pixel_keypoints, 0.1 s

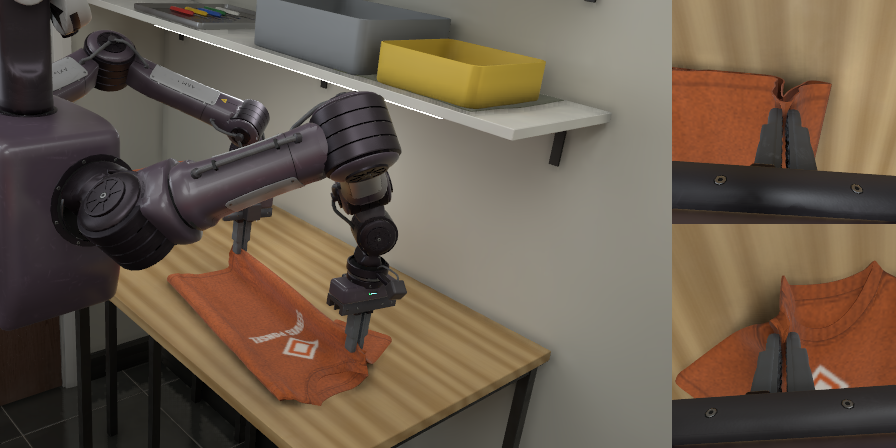R 31 203 1271, -14 93 35, -82 9 -57, 4. L -203 49 1583, -14 93 35, 82 -9 57, 3. Base. Camera 722, 10 -92 -37

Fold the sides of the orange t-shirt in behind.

R527577497521671496512674498 L408451498406530497399531499 B500500500
